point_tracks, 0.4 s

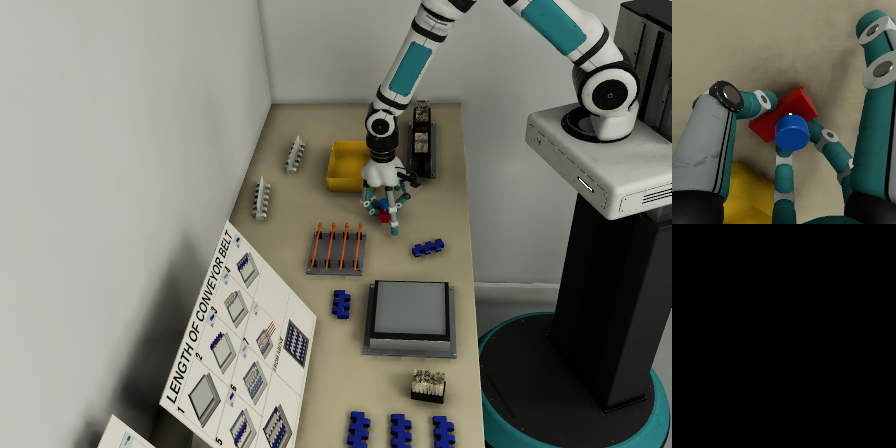R 119 -41 1691, 6 78 62, -99 -2 12, 31, tips 0 -24 146, 89 -29 145, 13 19 146, -13 19 146, -89 -29 145. Base. Camera 1056, -6 -78 -62
0: (382.3, 166.0, 1.616)
1: (393.7, 206.7, 1.688)
2: (373.1, 206.4, 1.694)
3: (0.000, -0.024, 0.146)
4: (0.089, -0.029, 0.145)
5: (0.013, 0.019, 0.146)
6: (-0.013, 0.019, 0.146)
7: (-0.089, -0.029, 0.145)
base: (0.000, 0.000, 0.000)

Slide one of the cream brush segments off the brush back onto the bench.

0: (381.9, 149.2, 1.587)
1: (399.3, 191.4, 1.657)
2: (366.7, 191.0, 1.666)
3: (0.000, -0.038, 0.146)
4: (0.107, -0.034, 0.134)
5: (0.022, 0.031, 0.147)
6: (-0.023, 0.031, 0.147)
7: (-0.108, -0.035, 0.133)
